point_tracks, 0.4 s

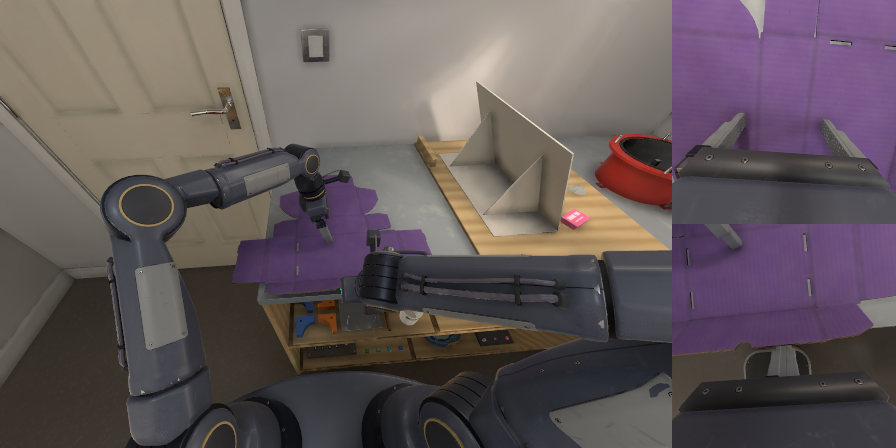R 62 154 562, -3 33 94, 100 -6 6, 0. L -27 -3 735, 24 63 73, 9 74 -67, 109. Base. Head -4 48. Camera 560, 0 -67 -74
0: (371.8, 286.7, 0.449)
1: (358.3, 291.9, 0.562)
2: (367.1, 291.2, 0.563)
10: (313.5, 192.5, 0.647)
11: (327.5, 239.3, 0.692)
12: (324.5, 206.7, 0.778)
base: (0.000, 0.000, 0.000)
head: (-0.077, 0.836)

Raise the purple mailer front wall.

0: (367.3, 251.4, 0.467)
1: (355.5, 266.8, 0.577)
2: (364.3, 266.2, 0.578)
10: (313.7, 195.6, 0.654)
11: (327.3, 241.8, 0.699)
12: (324.5, 209.3, 0.785)
